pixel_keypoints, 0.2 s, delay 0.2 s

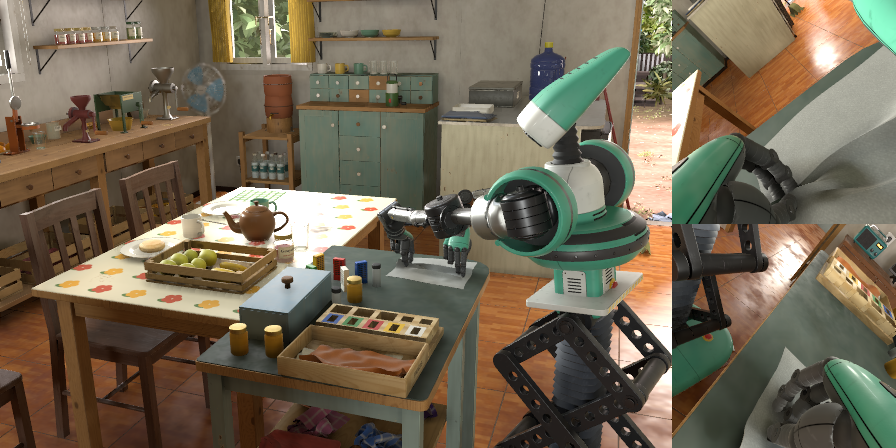R 387 143 2164, 2 95 30, -34 28 -89, 1, tips 17 42 126, 24 69 125, 6 48 126, -10 40 66, -21 39 59. L 222 126 2236, 4 96 29, -36 28 -89, 0, tips 18 -47 120, 24 -62 125, 6 -61 124, -10 -41 57, -22 -42 51. Base. Camera 1594, -2 -96 -29

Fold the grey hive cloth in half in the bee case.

R625508499624563497623565501t501526489i499487497m498488493r500500496l501500496 L568504499567560499569557499t500490496i499508497m499508497r500498499l500500500 B500500500
